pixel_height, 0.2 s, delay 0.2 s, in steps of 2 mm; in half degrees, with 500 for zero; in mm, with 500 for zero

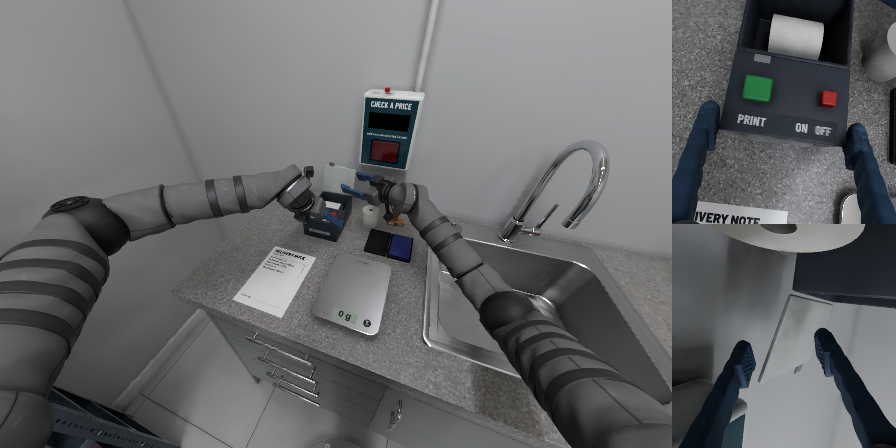R 61 392 711, -56 23 79, -74 29 -61, 62. L -54 454 570, 20 82 54, 94 0 -34, 124. Camera 1437, 0 63 77, 100 0 0

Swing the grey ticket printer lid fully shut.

R349180522500502505500 L319220491500500500489
